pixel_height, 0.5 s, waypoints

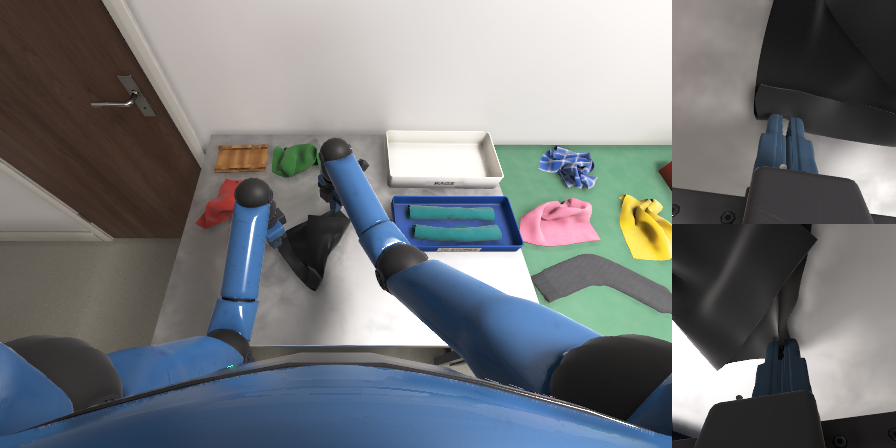R 0 756 495, 0 100 0, -69 0 73, 2. L -169 748 372, 3 100 0, 62 -1 -78, 5. Base. Head 0 60. Camera 785, 0 87 50, 100 0 0

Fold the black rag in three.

R335205029500500500498 L275242052500500502539 B500500500
